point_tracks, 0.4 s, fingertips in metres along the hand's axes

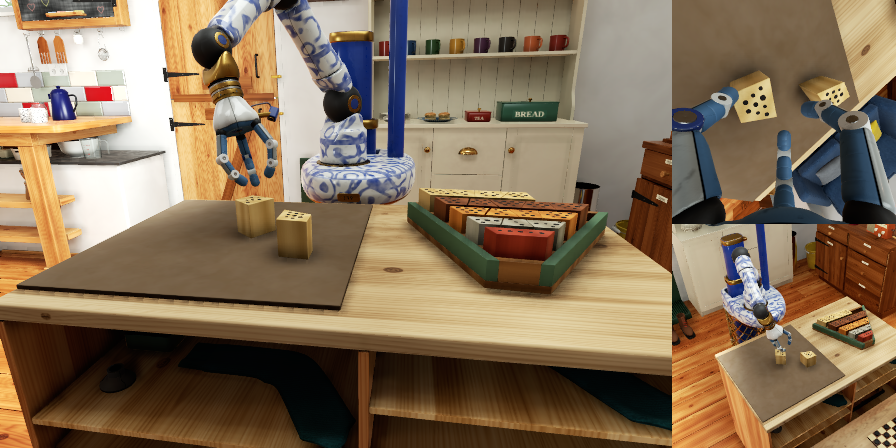R -156 -92 814, 31 95 3, 17 -3 -99, 63, tips 0 -64 146, 26 15 146, -21 13 147. Base. Camera 285, -2 -95 -30
0: (232.9, 114.5, 0.811)
1: (253.4, 177.7, 0.855)
2: (252.4, 171.7, 0.773)
3 thumb: (0.000, -0.064, 0.146)
4 index: (0.026, 0.015, 0.146)
5 middle: (-0.021, 0.013, 0.147)
base: (0.000, 0.000, 0.000)

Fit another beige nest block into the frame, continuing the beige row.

0: (251.7, 110.2, 0.783)
1: (248.6, 173.4, 0.847)
2: (270.0, 177.1, 0.783)
5 middle: (-0.021, 0.013, 0.146)
